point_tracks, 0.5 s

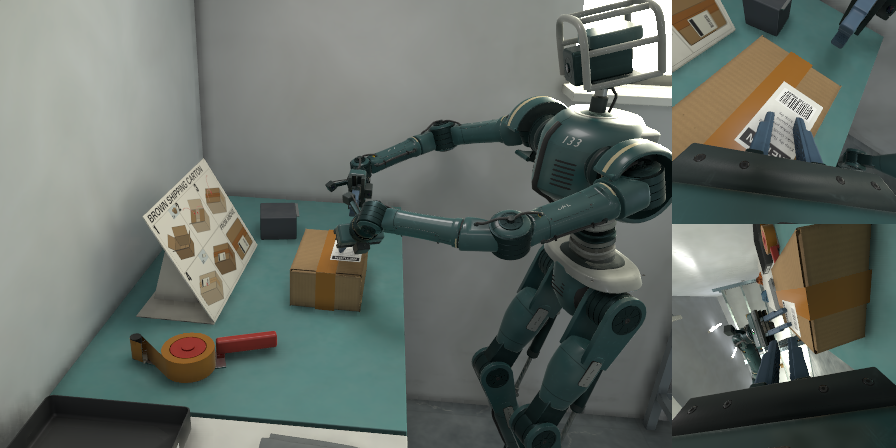R 48 -40 1694, -13 61 -78, 0 79 61, 13. L 32 59 1564, -24 35 90, 95 -9 29, 28. Base. Camera 816, 3 -91 -41
0: (356.8, 184.3, 1.788)
1: (352.4, 203.6, 1.684)
2: (352.2, 213.2, 1.704)
10: (360.7, 229.9, 1.456)
11: (356.2, 245.0, 1.571)
12: (338.7, 246.9, 1.557)
base: (0.000, 0.000, 0.000)

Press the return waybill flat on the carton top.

0: (356.7, 184.4, 1.788)
1: (352.2, 203.8, 1.684)
2: (352.0, 213.3, 1.704)
10: (361.6, 224.5, 1.486)
11: (357.2, 239.9, 1.602)
12: (340.0, 241.7, 1.588)
